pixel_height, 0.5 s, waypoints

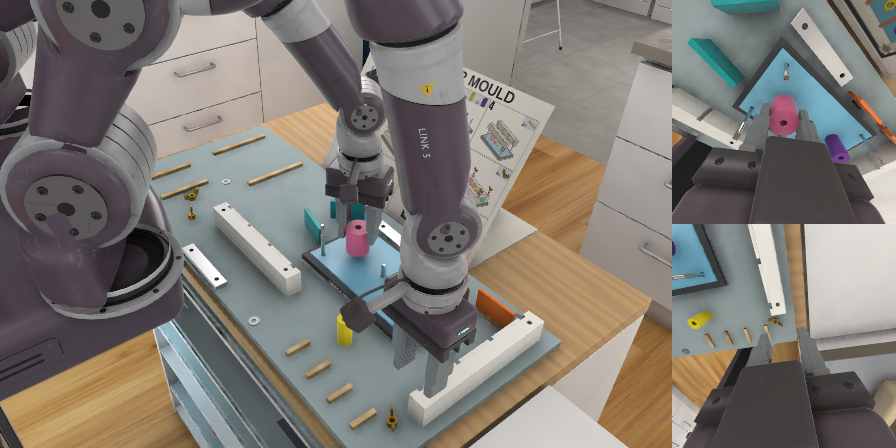R 96 557 453, -1 100 1, 61 1 -79, 41. L 35 603 772, 0 100 1, 92 0 -39, 38. Base. Camera 687, 0 61 80, 100 0 0

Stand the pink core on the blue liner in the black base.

R419368131 L357237071500500500512 B500500500
